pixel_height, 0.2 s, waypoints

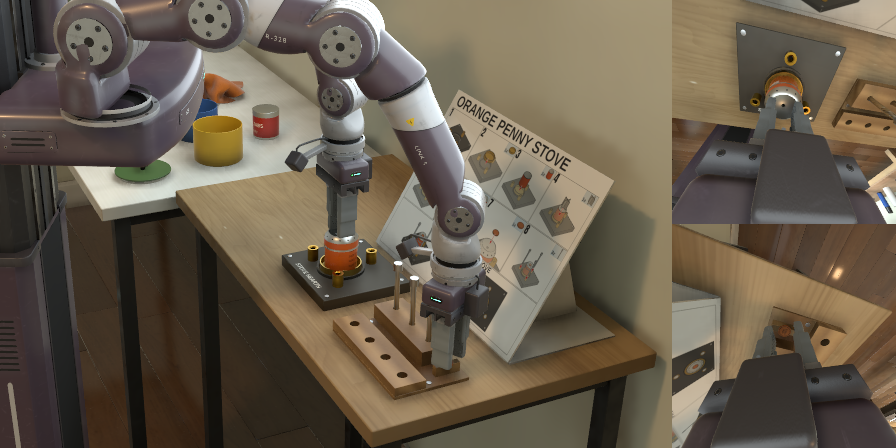R 171 837 1309, -1 100 0, -58 -1 -82, 28. L 20 777 1590, 0 100 0, 43 0 -90, 24. Base. Camera 877, 1 44 90, 100 -1 0

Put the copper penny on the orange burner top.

R448356032 L340228092500500500500 B500500500
